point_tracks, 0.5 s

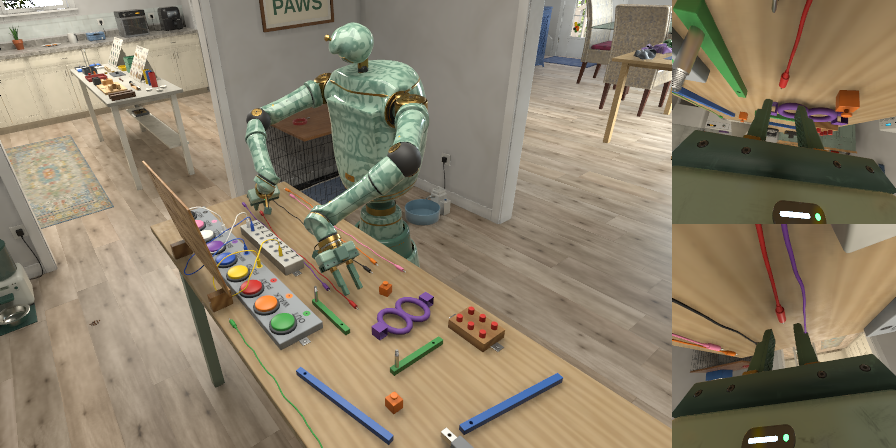R -291 -70 1736, -25 40 88, -88 29 -38, 27. L 45 177 1239, 44 89 -16, 84 -33 43, 33. Base. Camera 836, -6 -86 -50
0: (263.2, 190.5, 1.630)
1: (265.5, 203.2, 1.745)
2: (254.0, 206.5, 1.727)
10: (332.4, 248.1, 1.258)
11: (359.0, 283.2, 1.250)
12: (343.3, 290.7, 1.228)
base: (0.000, 0.000, 0.000)

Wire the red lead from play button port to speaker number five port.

0: (248.7, 185.0, 1.684)
1: (249.0, 193.0, 1.803)
2: (237.1, 196.6, 1.781)
10: (332.4, 248.0, 1.259)
11: (359.0, 283.1, 1.250)
12: (343.3, 290.6, 1.228)
